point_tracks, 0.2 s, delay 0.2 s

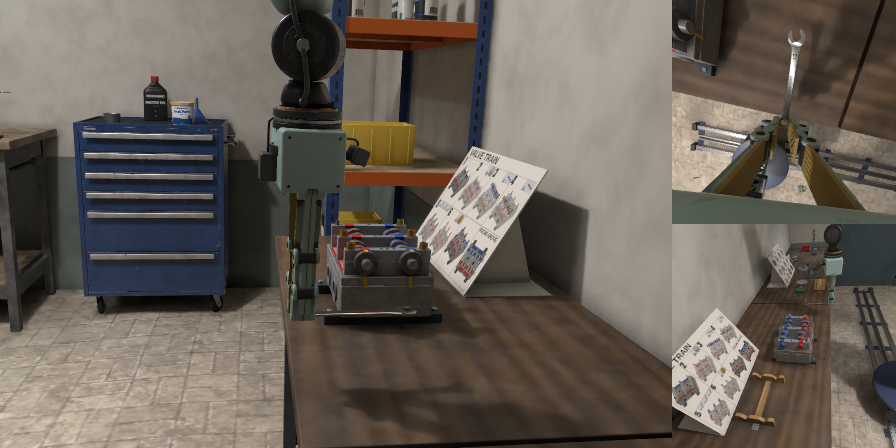R -48 106 849, -5 97 24, 21 25 -95, 18. Base. Camera 427, 3 -97 -23
0: (303.1, 215.3, 0.820)
1: (298.1, 294.4, 0.867)
2: (302.3, 304.4, 0.831)
base: (0.000, 0.000, 0.000)

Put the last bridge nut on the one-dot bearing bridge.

0: (322.1, 269.3, 0.772)
1: (319.5, 353.8, 0.809)
2: (320.3, 360.6, 0.789)
